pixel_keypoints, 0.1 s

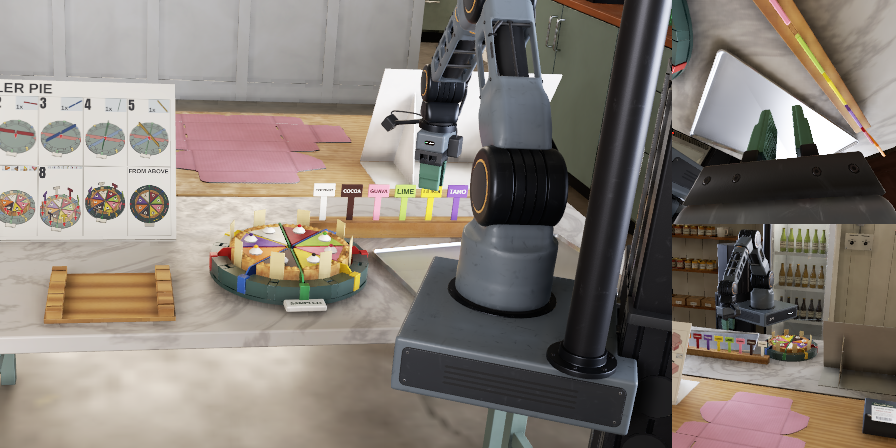R 181 -82 1888, -8 93 35, 35 -31 89, 22. Base. Camera 721, 8 -93 -36

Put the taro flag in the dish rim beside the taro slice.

R618337525612431524609421525 B500500500
